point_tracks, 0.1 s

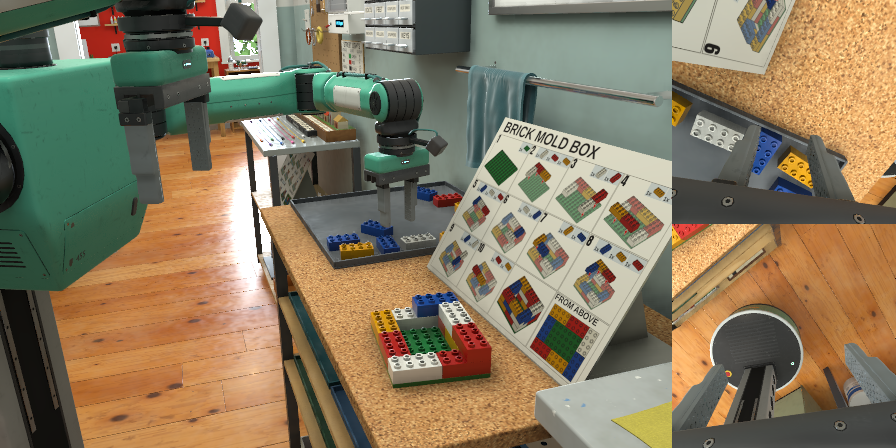R -160 -51 603, 5 94 34, -18 34 -92, 110. L 112 -13 1082, 5 94 33, -85 21 -48, 44. Base. Camera 451, -5 -94 -33
0: (160.1, 49.3, 0.562)
1: (201.9, 157.3, 0.663)
2: (147.1, 191.0, 0.542)
10: (395.9, 150.9, 1.043)
11: (382.3, 219.4, 1.067)
12: (410.8, 212.3, 1.098)
base: (0.000, 0.000, 0.000)

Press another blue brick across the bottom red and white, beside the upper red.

0: (160.2, 49.0, 0.562)
1: (201.8, 157.1, 0.663)
2: (147.0, 190.6, 0.542)
10: (387.7, 147.7, 1.098)
11: (375.1, 213.1, 1.121)
12: (401.0, 206.0, 1.155)
